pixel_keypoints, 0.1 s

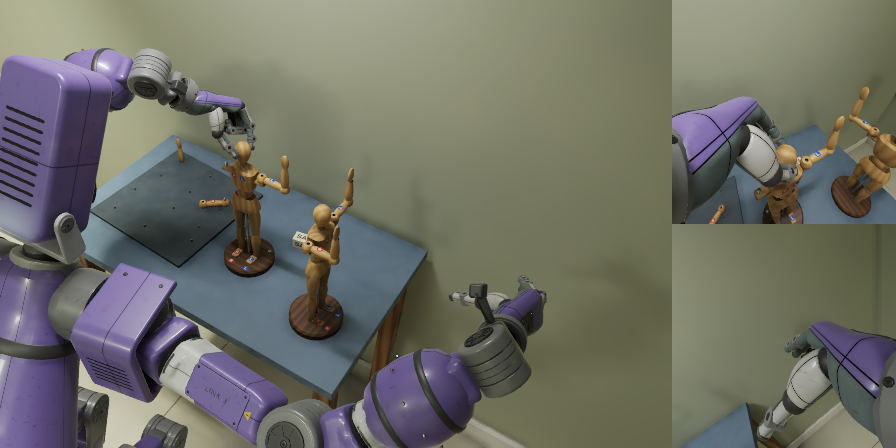R 244 105 948, -25 -17 95, 96 -15 23, 96, tips 15 -12 123, 21 106 124, 4 106 125, -13 107 122. L -186 -152 1200, 35 87 35, -70 49 -53, 13, tips 15 -27 124, 15 -66 125, 7 -45 62, -10 -43 56. Base. Camera 1094, 6 -70 -71

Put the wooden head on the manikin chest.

R696634500i500500500r500500500 L381305504403393507411386501t501476492i504525491m500500500r500500500 B500500500
